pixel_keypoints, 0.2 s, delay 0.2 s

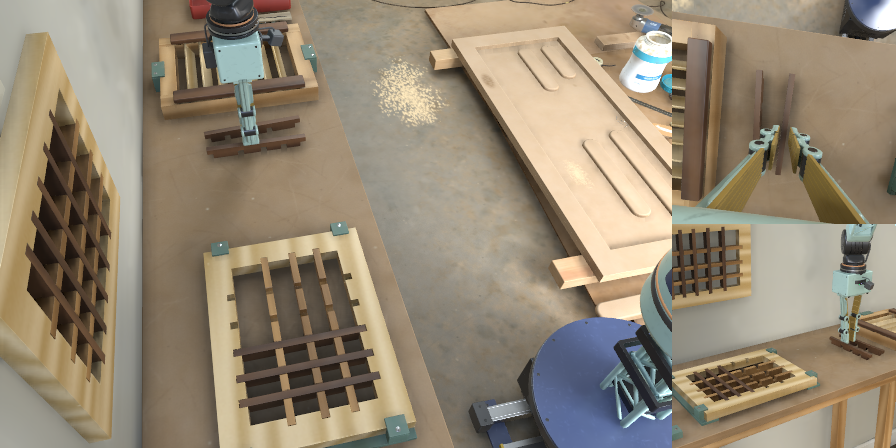R -182 -197 1155, -1 64 77, 22 75 -62, 20. Camera 825, 1 -64 -77

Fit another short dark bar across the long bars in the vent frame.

R407303516
